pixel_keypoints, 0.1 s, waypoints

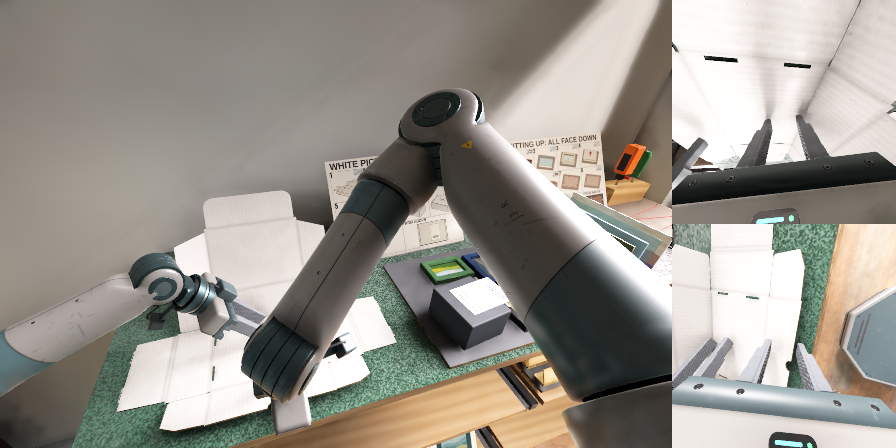R -83 302 549, -9 59 80, 24 79 -56, 46. L -164 227 683, 51 53 68, -50 -46 73, 45. Base. Camera 575, 0 -85 -53

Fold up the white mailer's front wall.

R445671540446673532452729533 L387631514422643512432674513 B500500500
